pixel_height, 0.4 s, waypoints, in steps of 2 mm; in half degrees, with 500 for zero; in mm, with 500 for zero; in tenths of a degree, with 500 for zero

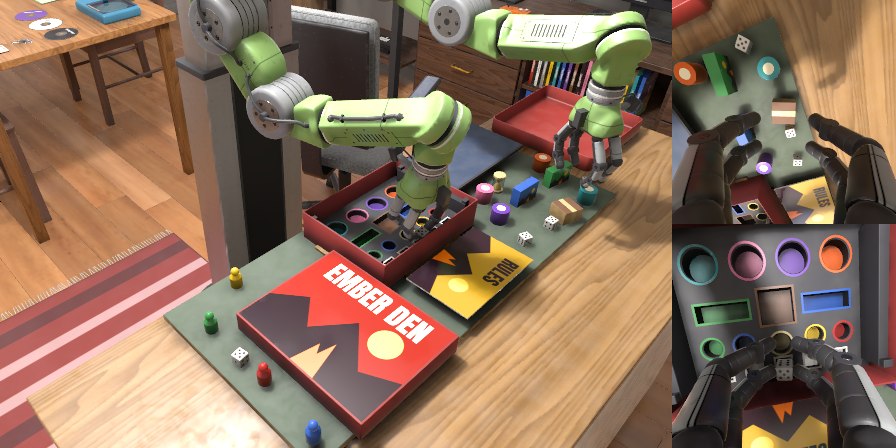R 147 682 838, -5 97 22, 78 -11 62, 16, tips 18 -16 146, 18 16 146, -18 16 147, -18 -16 147. L 468 619 925, 0 100 0, 38 0 -92, 53, tips 18 34 146, 18 -34 147, -18 -34 147, -18 35 147. Base. Camera 1546, 0 63 78, 100 0 0

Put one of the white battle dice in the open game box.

R414225430496497500499i500500500m500494498r500505498 L580169463500500500501i500500500m500500500r500500500 B500500500
